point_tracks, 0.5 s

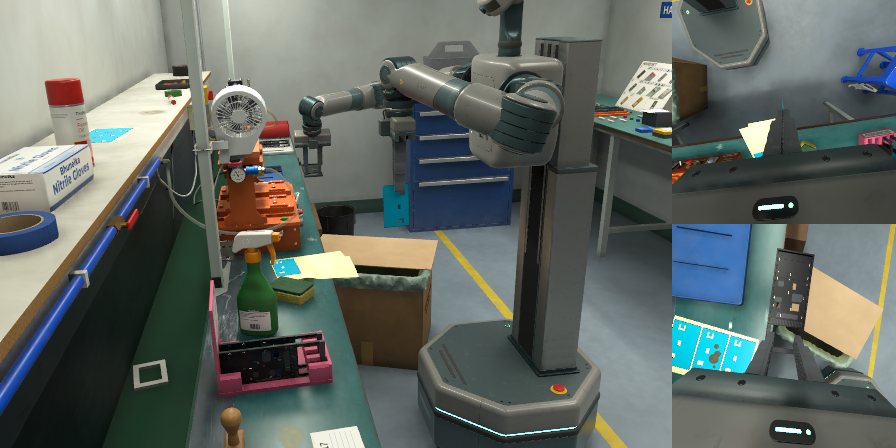R -85 -193 2235, 0 79 61, 99 -8 10, 35. L 149 -90 1424, 4 95 32, 11 32 -94, 0. Base. Camera 632, -3 -94 -33
0: (311.4, 142.3, 2.162)
1: (304.6, 171.2, 2.232)
2: (319.6, 170.2, 2.238)
10: (398.0, 134.3, 1.386)
11: (399.0, 186.0, 1.415)
12: (397.2, 183.8, 1.434)
base: (0.000, 0.000, 0.000)

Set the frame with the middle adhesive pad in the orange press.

0: (311.5, 142.3, 2.161)
1: (303.7, 171.2, 2.231)
2: (320.5, 170.1, 2.238)
10: (398.2, 134.3, 1.385)
11: (399.2, 186.1, 1.414)
12: (397.3, 183.8, 1.434)
base: (-0.016, 0.012, 0.000)
